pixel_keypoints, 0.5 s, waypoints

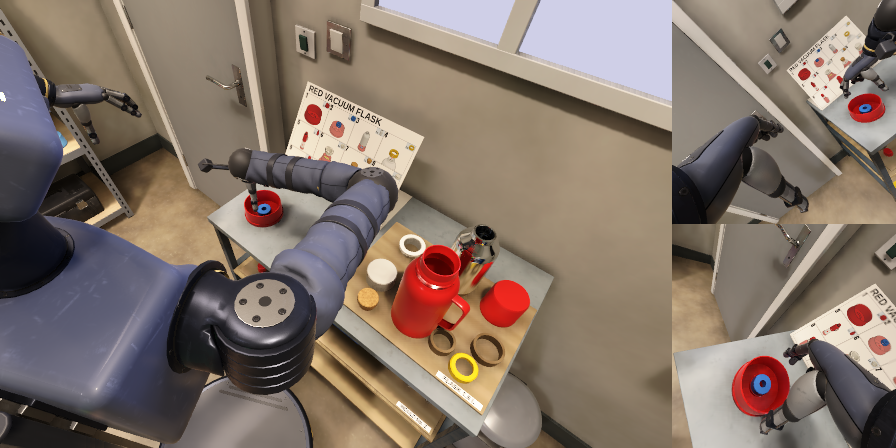R -219 -90 981, -4 63 77, 5 -77 63, 96, tips 15 -10 124, 22 103 125, 5 97 126, -10 40 66, -21 39 60. L -549 -245 856, 16 48 86, -72 65 -23, 96, tips 15 12 123, 21 -106 124, 4 -106 125, -13 -107 122, -28 -104 102. Camera 817, 3 -63 -78

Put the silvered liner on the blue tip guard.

R417397485420466490427428482t500509501i502491500m502496499r500500500l501500499 L242292499260372499300332500
